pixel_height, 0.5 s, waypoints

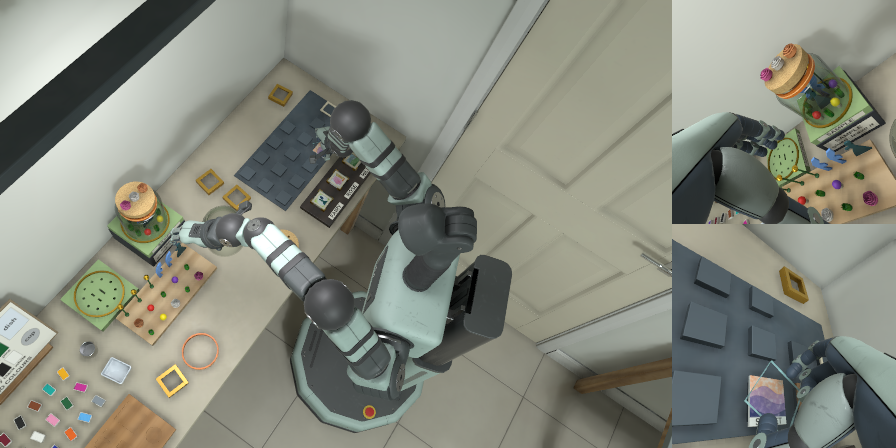R 160 1482 885, 1 100 0, -31 1 95, 26, tips 13 13 91, 14 66 92, 5 37 55, -8 35 49. L -156 1259 475, 0 100 0, 96 0 -28, 81, tips 13 10 103, 18 -89 104, 3 -89 105, -11 -90 102. Base. Camera 1526, 13 91 39, 99 -14 0

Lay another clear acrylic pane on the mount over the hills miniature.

R340153044499456500485t500504499i501495499m500500500r500499501 L198240267
